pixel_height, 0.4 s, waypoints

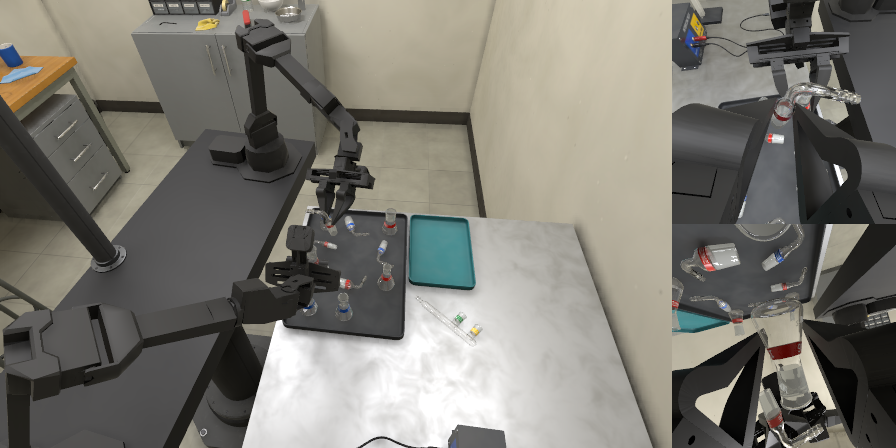R -84 688 520, 14 55 83, -99 0 17, 35. L -40 597 560, -23 60 -77, -88 22 43, 17. Camera 819, -4 74 68, 100 5 0

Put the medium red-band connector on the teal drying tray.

R312260130500500500495 L368224177511526439495
